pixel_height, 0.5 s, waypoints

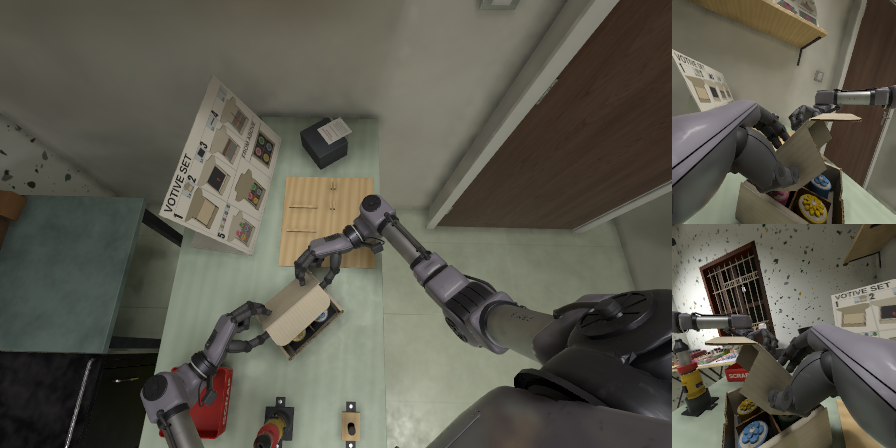R -57 797 154, -36 51 -79, -90 -41 14, 36, tips 16 22 124, 23 75 125, 5 73 124, -11 40 63, -27 38 57. L -168 797 54, 82 50 26, 4 41 -91, 37, tips 15 -22 124, 23 -75 125, 5 -73 125, -11 -40 63, -27 -37 57. Base. Camera 930, 0 93 36, 100 0 0

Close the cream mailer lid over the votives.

R318286108500500500480t499506499i500495500m500497500r500502497l500501498 L269329109500500500481t500495500i500505500m500503500r500499497l500499498 B500500500
